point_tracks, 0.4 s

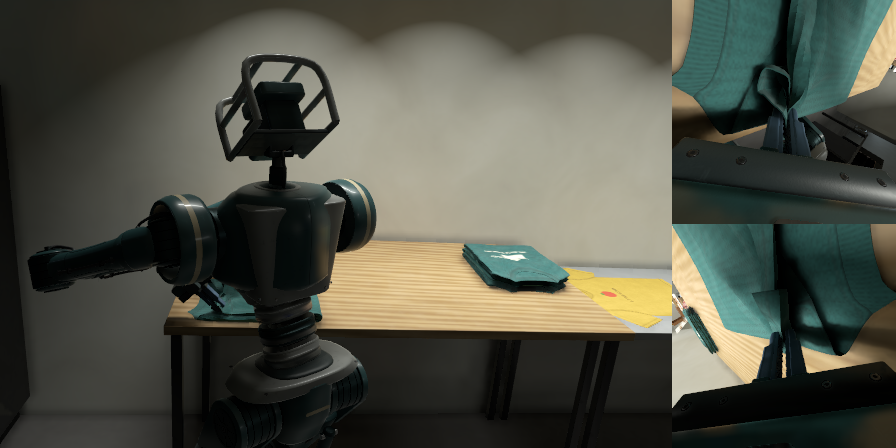R -345 156 1733, 66 70 28, -74 66 12, 6. L -318 220 1518, 66 70 28, 74 -66 -12, 5. Base. Camera 695, 7 -96 -28
0: (195.8, 246.7, 1.699)
1: (227.1, 270.4, 1.731)
2: (221.0, 275.9, 1.734)
10: (185.7, 274.1, 1.485)
11: (221.4, 300.8, 1.517)
12: (214.8, 306.7, 1.520)
base: (0.000, 0.000, 0.000)

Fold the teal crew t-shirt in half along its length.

0: (195.1, 248.2, 1.700)
1: (226.3, 271.9, 1.732)
2: (220.2, 277.3, 1.735)
10: (184.2, 276.4, 1.486)
11: (219.3, 303.4, 1.518)
12: (214.0, 308.2, 1.520)
